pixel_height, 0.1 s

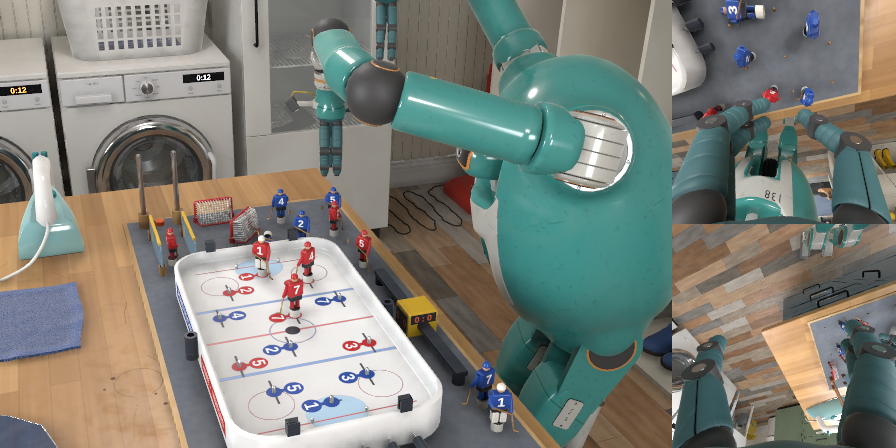R 102 405 1719, -1 100 0, 2 0 -100, 126, tips 0 -75 146, 12 74 147, -12 74 147. L -4 573 1470, 0 100 -5, -1 5 100, 30, tips 0 24 146, 12 -23 147, -12 -23 146. Base. Camera 718, 0 43 90, 100 -1 0

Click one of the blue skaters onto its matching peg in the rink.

R382043313 L332165127500514500501t500500500i500500500m500500500
